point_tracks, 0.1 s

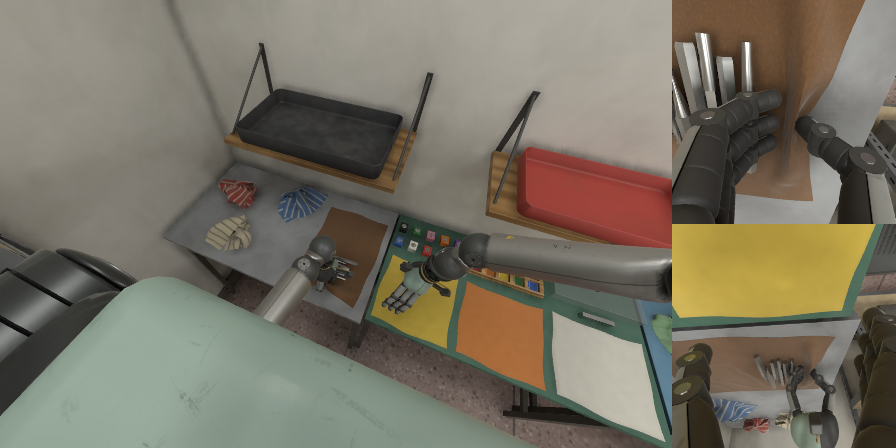R 197 194 768, -32 44 84, -39 75 -53, 126, tips 0 -75 145, 23 74 147, 0 74 147, -23 74 147. L -35 201 873, 1 56 83, -39 77 -52, 14, tips 0 19 144, 23 -12 147, 0 -12 147, -23 -12 147. Base. Head 23 54. Camera 846, 0 -58 -81
0: (420.6, 274.6, 0.667)
1: (402.9, 264.9, 0.807)
2: (391.3, 306.0, 0.729)
3: (0.000, -0.075, 0.145)
4: (0.023, 0.074, 0.147)
5: (0.000, 0.074, 0.147)
6: (-0.023, 0.074, 0.147)
10: (323.5, 265.0, 0.774)
11: (323.3, 283.1, 0.865)
12: (327.1, 274.9, 0.882)
13: (0.000, 0.019, 0.144)
14: (0.023, -0.012, 0.147)
15: (0.000, -0.012, 0.147)
16: (-0.023, -0.012, 0.147)
base: (0.000, 0.000, 0.000)
head: (0.397, 0.950)

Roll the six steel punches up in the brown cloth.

0: (420.5, 274.5, 0.667)
1: (402.8, 264.8, 0.807)
2: (391.2, 305.9, 0.729)
10: (323.5, 265.5, 0.777)
11: (323.7, 282.6, 0.870)
12: (326.7, 276.0, 0.883)
13: (0.000, 0.016, 0.145)
14: (0.023, -0.007, 0.147)
15: (0.000, -0.007, 0.147)
16: (-0.023, -0.007, 0.147)
head: (0.395, 0.948)
